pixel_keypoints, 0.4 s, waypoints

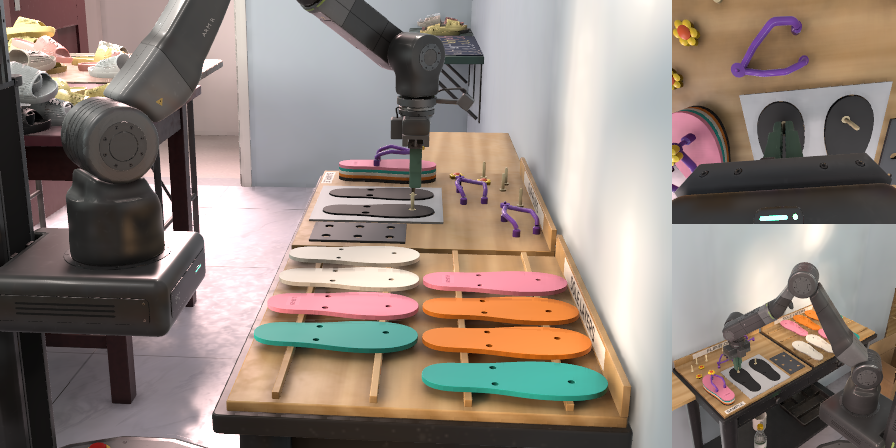R 143 -79 1649, 1 96 29, -10 29 -95, 4. Base. Camera 459, -1 -96 -30

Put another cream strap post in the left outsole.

R579335500578429504578437496 B500500500
